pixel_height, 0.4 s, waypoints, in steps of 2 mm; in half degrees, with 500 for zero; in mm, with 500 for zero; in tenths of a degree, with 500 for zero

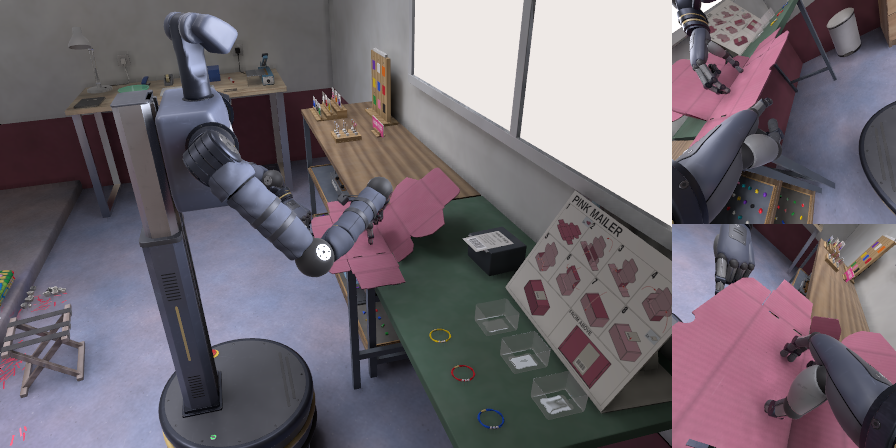R 54 800 1414, -1 100 0, -15 0 99, 70, tips 15 4 124, 24 90 125, 6 89 125, -10 40 66, -21 39 60. L -176 883 1545, 11 99 -11, -70 15 70, 0, tips 25 -84 87, 27 -143 97, 5 -40 64, -9 -38 58, -21 -38 54. Base. Camera 1601, -3 47 88, 100 6 0

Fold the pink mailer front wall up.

R367238390500500500500t500500500i500500500m500500500r500500500l500500500 L302238360501499501500t501500500i500500500m500500500r500500500l500500500 B500500500
